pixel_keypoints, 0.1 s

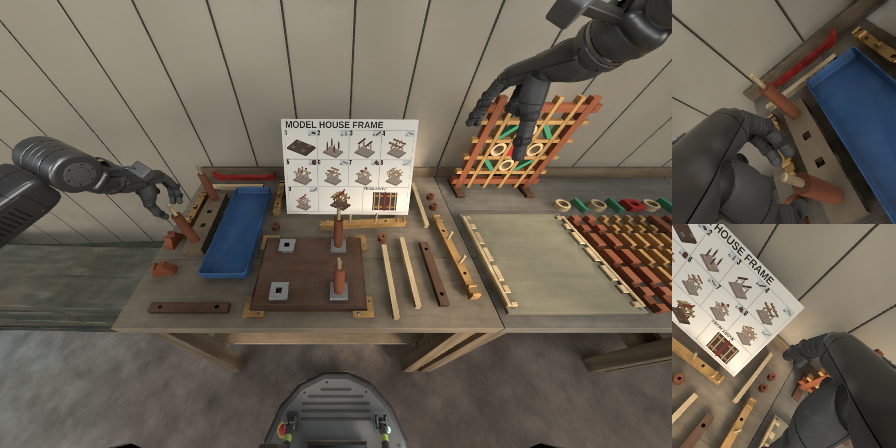R 271 -152 382, 0 66 75, -17 -74 65, 96, tips 15 -12 123, 23 106 124, 6 106 125, -10 40 66, -21 39 60. L -422 -43 569, 0 66 75, 2 75 -66, 42, tips 15 -19 124, 24 -75 125, 6 -75 125, -10 -40 66, -22 -39 59. Base. Head 0 45. Camera 1349, 0 -66 -75

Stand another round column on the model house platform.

R706234499t500500500i499500500m499500500r500500500l500500500 L308425528332496521344467527t500500500i500500500m500500499r500500500l500500500 B500500500 E500499
